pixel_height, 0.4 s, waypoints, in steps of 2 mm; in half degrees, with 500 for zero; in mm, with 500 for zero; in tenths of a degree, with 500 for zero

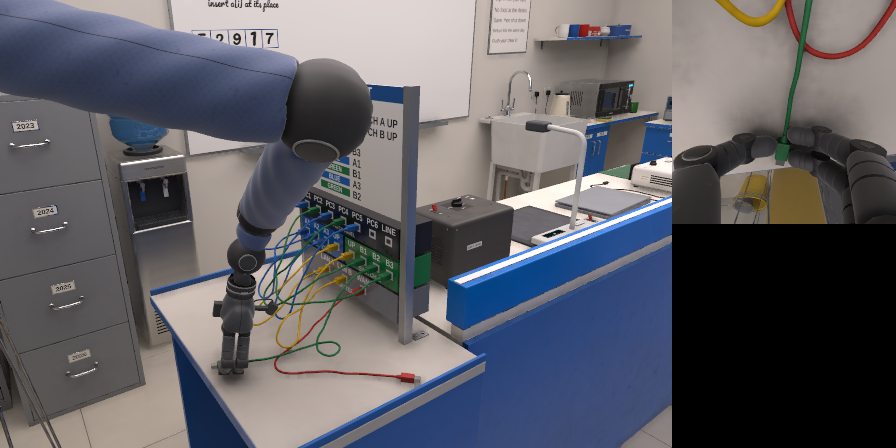R -251 657 926, -23 97 -1, 28 5 -96, 11, tips 0 -19 159, 15 13 160, -15 16 160. Base. Camera 1464, -1 34 94, 100 2 0

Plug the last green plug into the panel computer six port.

R228364403500500500497t500502499i500497500m500499499 B500500500
